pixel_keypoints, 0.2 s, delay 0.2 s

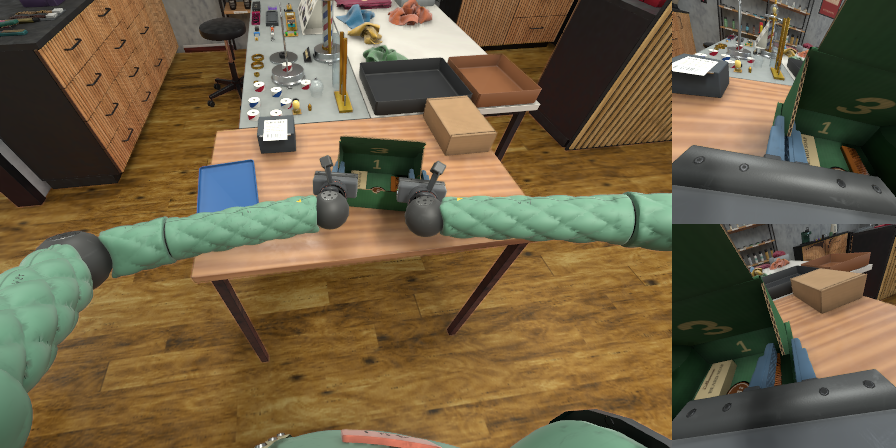R 221 -134 848, 13 -57 81, 99 11 -8, 22. L 11 -161 875, 12 -62 77, 99 9 -8, 2. Head -5 50. Camera 667, 0 -64 -77

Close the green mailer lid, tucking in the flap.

R591433360571434406592432404 L498447500505413501500412500
